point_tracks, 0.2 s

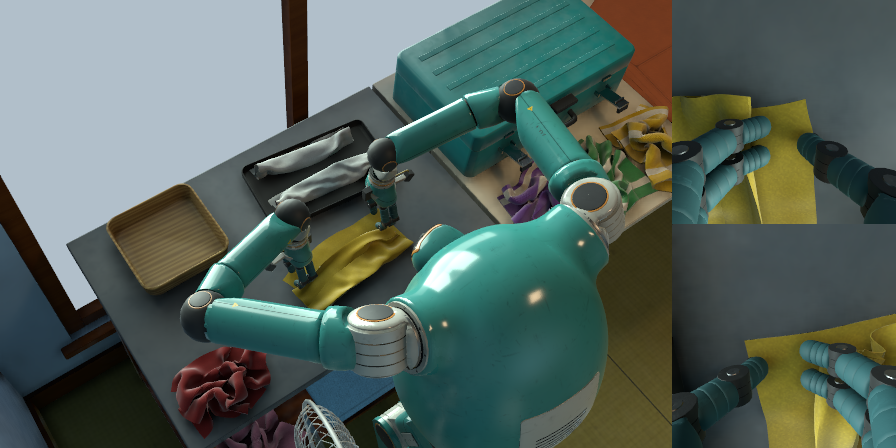R 100 -20 1972, -1 54 84, 52 72 -46, 22, tips 0 -20 145, 12 19 146, -12 19 147. L -90 112 1887, -1 54 84, -63 -65 42, 18, tips 0 18 145, 12 -17 147, -12 -17 146. Base. Camera 2466, 2 -52 -85
0: (380.2, 185.2, 1.872)
1: (372.6, 208.4, 1.982)
2: (382.3, 221.1, 1.963)
3: (0.000, -0.020, 0.145)
4: (0.012, 0.019, 0.146)
5: (-0.012, 0.019, 0.147)
10: (293.5, 244.8, 1.786)
11: (290.3, 266.6, 1.895)
12: (300.6, 278.1, 1.879)
13: (0.000, 0.018, 0.145)
14: (0.012, -0.017, 0.147)
15: (-0.012, -0.017, 0.146)
base: (0.000, 0.000, 0.000)

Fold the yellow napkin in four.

0: (380.0, 186.0, 1.875)
1: (372.5, 209.1, 1.985)
2: (382.2, 221.9, 1.966)
5: (-0.012, 0.020, 0.147)
10: (293.6, 245.8, 1.788)
11: (290.3, 267.6, 1.897)
12: (300.6, 279.0, 1.881)
